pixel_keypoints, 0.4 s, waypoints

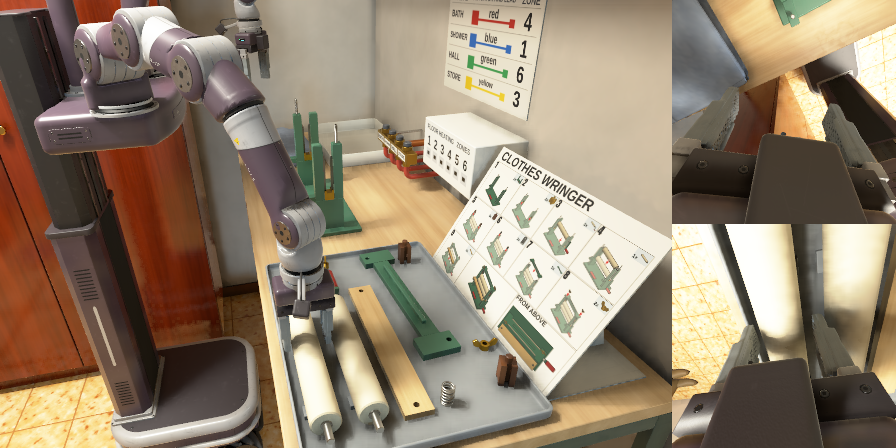R -51 196 792, 2 88 48, 97 -13 20, 60. L -232 -425 1324, 4 88 48, -38 45 -81, 94. Base. Camera 592, -3 -88 -47

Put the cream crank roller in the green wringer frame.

R467595510448683510492671509 L415214500409286500430275500 B500501500
